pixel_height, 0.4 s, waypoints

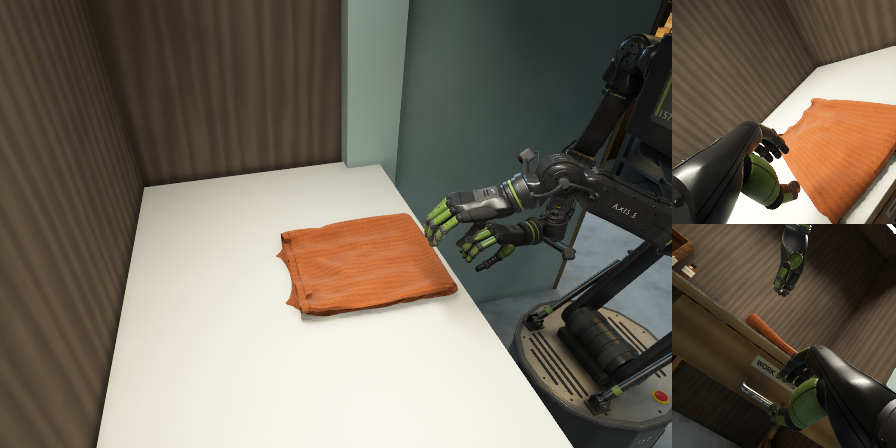R 332 722 825, -72 67 -21, -64 -75 -18, 40, tips 15 19 125, 21 74 125, 4 74 125, -13 75 122, -27 77 109. L 208 528 675, -31 95 4, 95 31 -10, 42, tips 15 -18 124, 21 -75 125, 4 -76 125, -13 -76 122, -28 -78 110. Base. Camera 800, -1 59 81, 100 1 0

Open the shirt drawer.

R458279038498504507501t500500500i500500500m500500501r500500500l500500500 L446237272500500500501t500500500i500500500m500500500r499499500l500500500 B500500500
